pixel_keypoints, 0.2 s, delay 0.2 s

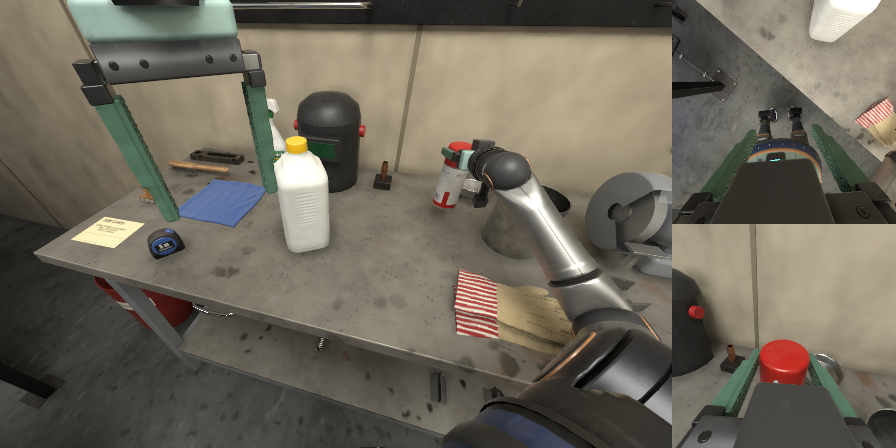R 318 -185 648, 10 -41 91, 100 6 -8, 65. L -108 -30 241, 0 76 65, 87 -32 38, 80. Camera 1391, 0 -76 -64

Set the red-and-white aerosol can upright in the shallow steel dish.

R651378589625369577655373563 L331217499
